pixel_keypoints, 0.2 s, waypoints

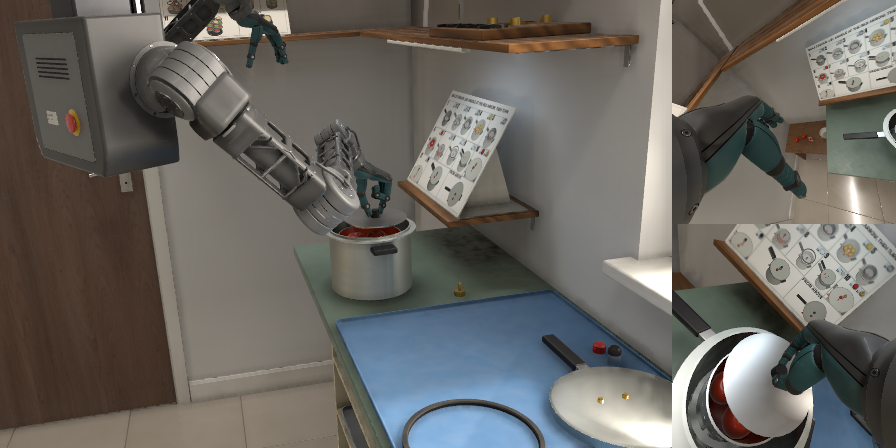R 98 -35 1669, 9 96 28, 89 -20 41, 7, tips 17 31 124, 18 62 125, 6 45 62, -10 43 56. L -187 -441 1810, 6 95 31, -74 25 -63, 96, tips 15 12 123, 21 -106 124, 4 -106 125, -13 -107 122. Base. Camera 687, -6 -95 -31

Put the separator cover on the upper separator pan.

R529420506529490505536488503t503519494i501481493m500500500r500500500 L427188500 B500500500
